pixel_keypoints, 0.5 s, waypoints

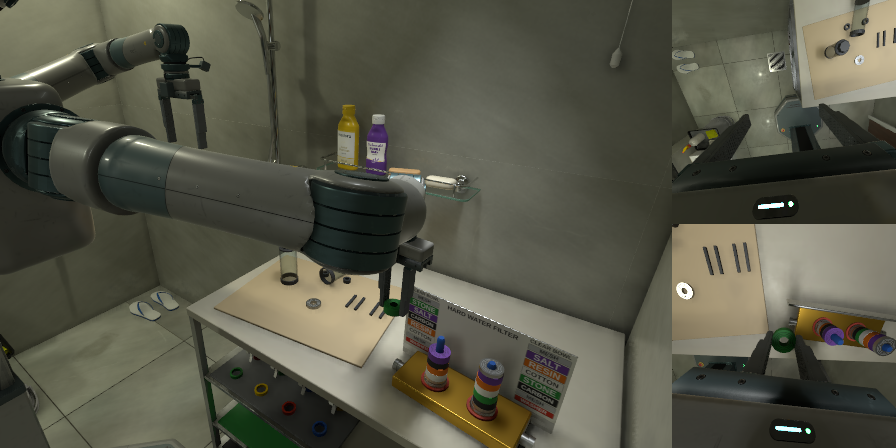R 126 176 834, -1 91 41, 75 28 -60, 40. L -421 -234 1081, -1 91 41, 82 24 -52, 128. Base. Camera 678, 1 -91 -41

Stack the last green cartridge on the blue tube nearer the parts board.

R612567408592636413616653414 L344309500368380500335370500 B500500500
